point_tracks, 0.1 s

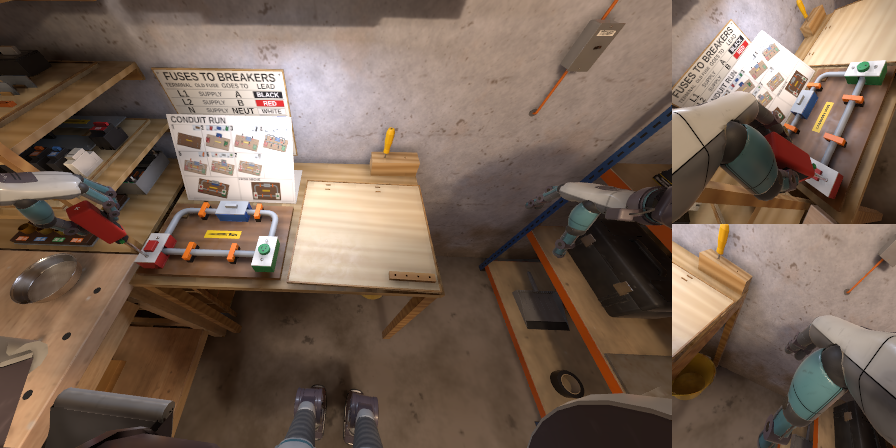R 526 4 560, 0 58 81, 9 -81 58, 119, tips 21 -14 152, 30 130 154, 6 130 155. L -560 -8 521, -8 54 84, -59 65 -47, 36, tips 23 -30 153, 33 -85 154, 9 -88 154. Base. Head 6 54. Camera 1519, 0 -58 -81
0: (590.3, 191.3, 0.462)
1: (559.4, 249.1, 0.519)
2: (534.0, 203.5, 0.600)
3: (0.021, -0.014, 0.152)
4: (0.030, 0.130, 0.154)
5: (0.006, 0.130, 0.155)
10: (41.4, 184.4, 0.420)
11: (80.4, 227.6, 0.507)
12: (107.0, 212.0, 0.534)
13: (0.023, -0.030, 0.153)
14: (0.033, -0.085, 0.154)
15: (0.009, -0.088, 0.154)
base: (0.000, 0.000, 0.000)
head: (0.099, 0.950)

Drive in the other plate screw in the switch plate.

0: (590.1, 191.2, 0.462)
1: (559.2, 249.0, 0.520)
2: (533.8, 203.4, 0.600)
10: (43.2, 185.9, 0.423)
11: (85.9, 226.3, 0.515)
12: (105.1, 215.1, 0.534)
13: (0.026, -0.069, 0.139)
14: (0.031, -0.063, 0.147)
15: (0.008, -0.071, 0.148)
head: (0.102, 0.949)
